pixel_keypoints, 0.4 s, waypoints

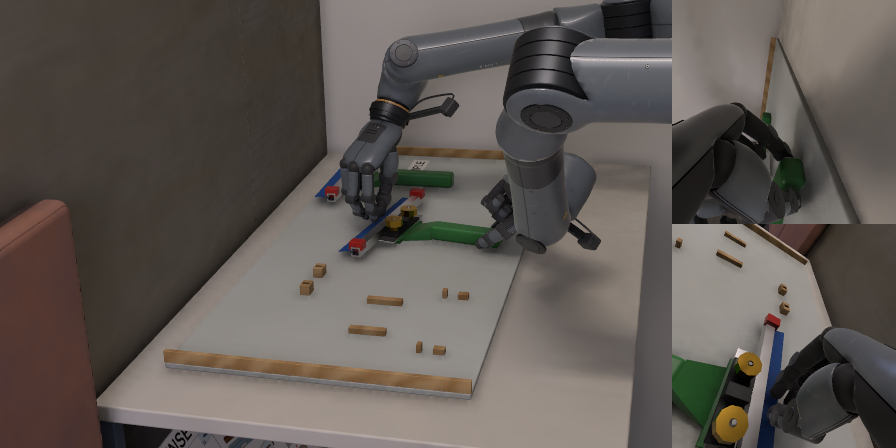R 61 -22 1745, 4 94 35, -66 29 -69, 5, tips 17 36 123, 24 57 124, 6 57 124, -13 40 66. L 227 16 1671, -58 58 57, -27 52 -81, 10, tips 14 -28 123, 25 -64 125, 6 -45 63, -14 -43 56. Camera 650, -5 -93 -36

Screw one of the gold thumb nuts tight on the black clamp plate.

R539367500546474500534482499t500500500i500500500m500500500r500500499 L705447501649524503652514498t507472490i497530487m500500500r500500500
